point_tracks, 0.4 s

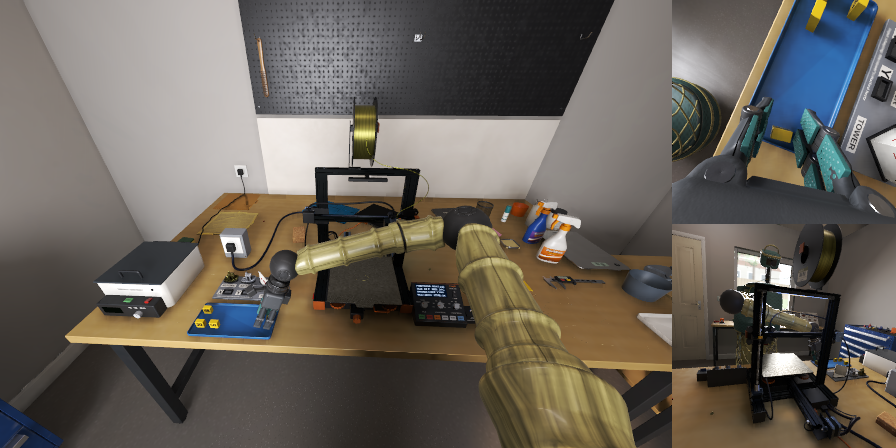R -231 300 773, -39 80 45, -8 -52 85, 39. Base. Camera 698, 0 -86 -52
0: (273.7, 290.9, 0.719)
1: (261.8, 323.8, 0.748)
2: (265.0, 308.3, 0.798)
base: (0.000, 0.000, 0.000)

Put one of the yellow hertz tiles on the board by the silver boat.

0: (273.8, 290.9, 0.719)
1: (262.5, 320.7, 0.757)
2: (264.6, 311.0, 0.789)
